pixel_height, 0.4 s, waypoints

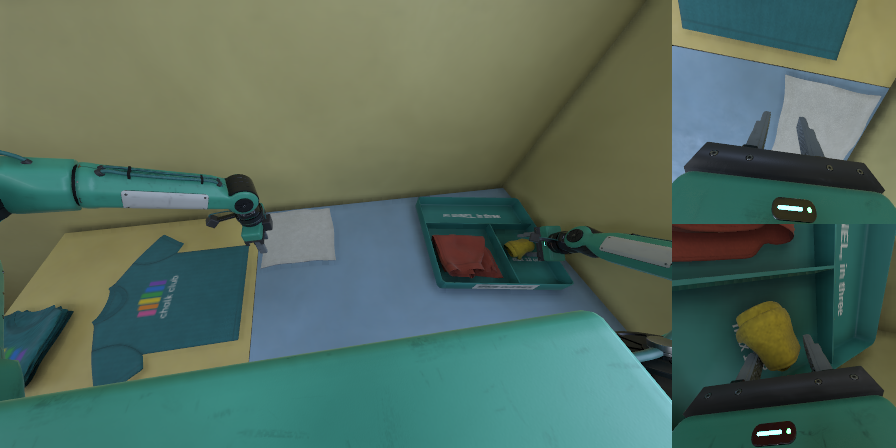R 687 694 444, -2 86 50, -1 -50 86, 55. L -221 576 375, 0 100 0, -14 0 99, 40. Base. Head -8 52. Camera 728, 0 79 61, 100 0 0

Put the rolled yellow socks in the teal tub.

R525247036484500500535 L263242152 B500500500
